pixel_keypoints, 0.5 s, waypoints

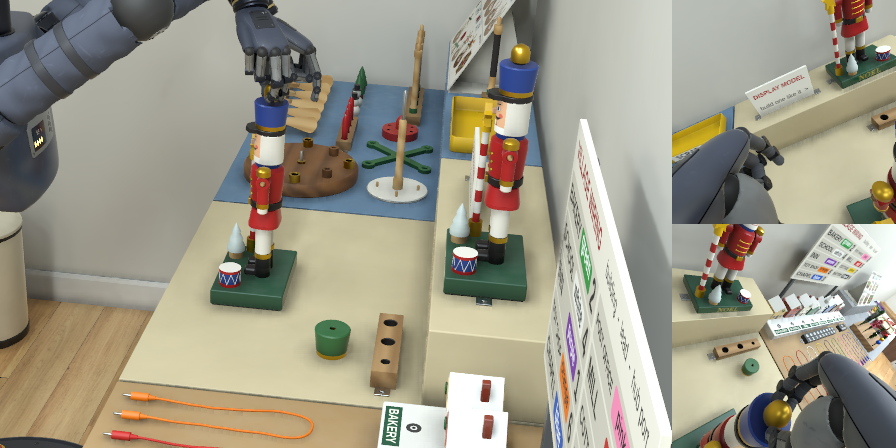R -106 -217 1842, -5 91 42, 45 40 -80, 20, tips 14 26 124, 24 63 125, 6 60 125, -10 42 56, -22 42 51. L -80 -234 1998, -6 98 19, -100 -6 -1, 47, tips 15 -4 124, 15 -89 125, 6 -43 74, -10 -40 66, -22 -39 60. Base. Camera 953, 5 -90 -42

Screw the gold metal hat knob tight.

R436196500431299497438306503t501502499i500498499m500499499r500501499l501500501 L458202500t500500500i500499500m500500500r500500500l500499500 B500500500
